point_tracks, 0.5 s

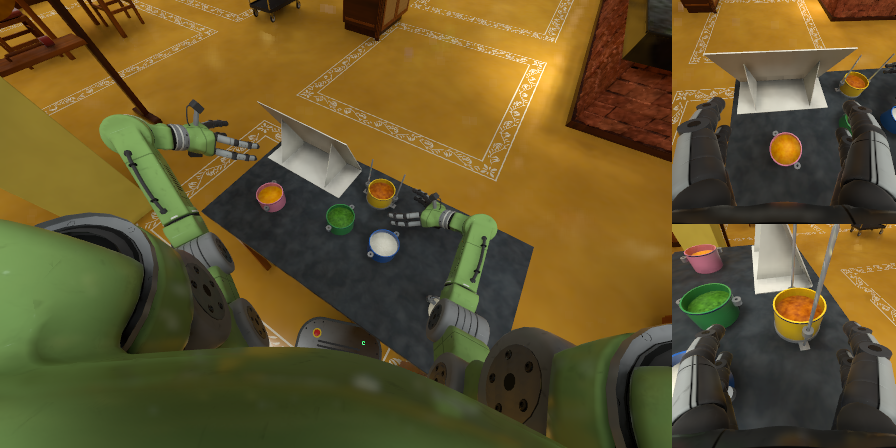R 253 -65 827, -62 -31 72, 71 -62 33, 126, tips 19 -74 146, 18 74 146, -18 74 147, -18 -74 147. L -293 -250 670, 54 -26 80, 75 58 -32, 126, tips 18 74 147, 18 -74 147, -18 -74 147, -18 74 147. Base. Camera 1602, 0 -48 -88
0: (434.0, 214.6, 0.740)
1: (391.3, 217.6, 0.802)
2: (415.2, 194.0, 0.851)
3: (0.019, -0.074, 0.146)
4: (0.018, 0.074, 0.146)
5: (-0.018, 0.074, 0.147)
6: (-0.018, -0.074, 0.147)
10: (195.0, 137.5, 0.574)
11: (252.3, 150.9, 0.646)
12: (222.5, 128.5, 0.693)
13: (0.018, 0.074, 0.147)
14: (0.018, -0.074, 0.147)
15: (-0.018, -0.074, 0.147)
16: (-0.018, 0.074, 0.147)
base: (0.000, 0.000, 0.000)

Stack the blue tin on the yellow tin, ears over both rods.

0: (444.1, 216.2, 0.727)
1: (401.9, 231.3, 0.761)
2: (411.5, 198.4, 0.826)
5: (-0.018, 0.074, 0.146)
6: (-0.018, -0.074, 0.146)
10: (195.3, 137.4, 0.574)
11: (252.4, 150.8, 0.647)
12: (222.6, 128.4, 0.694)
